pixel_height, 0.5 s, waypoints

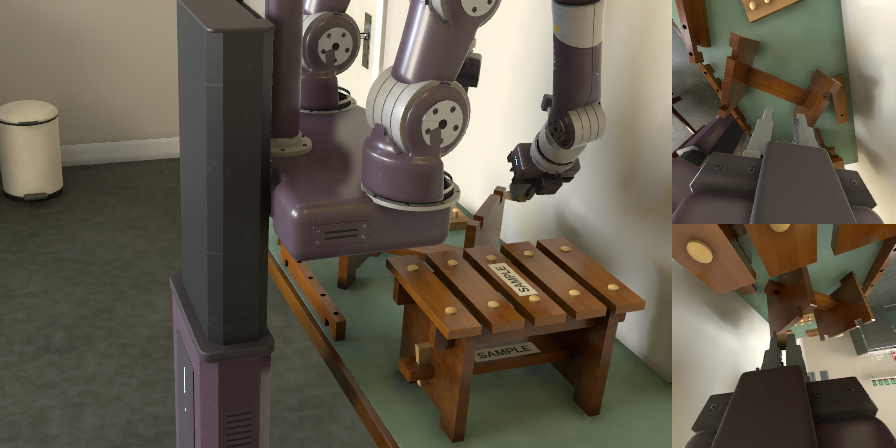R 332 574 1406, -13 74 66, -98 0 -20, 11. L 225 527 1602, -1 100 0, 98 1 -21, 32. Base. Camera 842, 2 42 91, 100 -5 0

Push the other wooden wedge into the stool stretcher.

R520193256506442456489 B501500500
